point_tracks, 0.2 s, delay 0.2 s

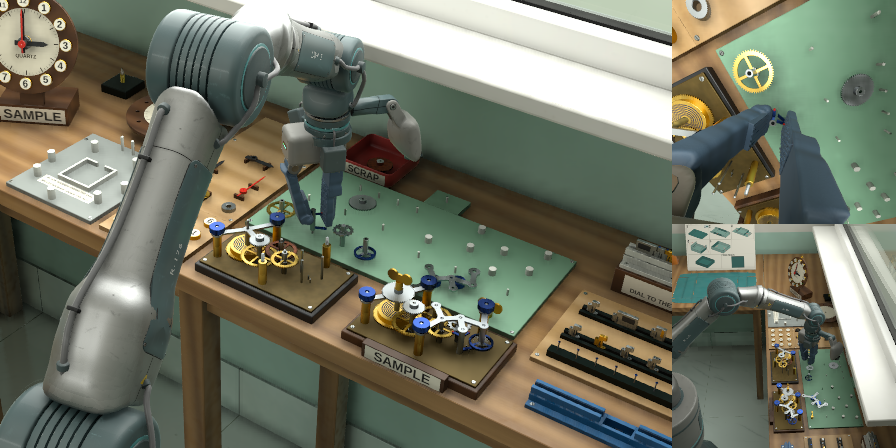R -19 -13 1632, -5 82 57, 96 -13 26, 17. Base. Camera 934, 5 -82 -56
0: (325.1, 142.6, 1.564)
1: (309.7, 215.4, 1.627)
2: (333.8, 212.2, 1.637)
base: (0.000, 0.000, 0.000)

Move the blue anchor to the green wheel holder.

0: (324.8, 145.9, 1.568)
1: (306.1, 218.8, 1.629)
2: (336.8, 214.7, 1.642)
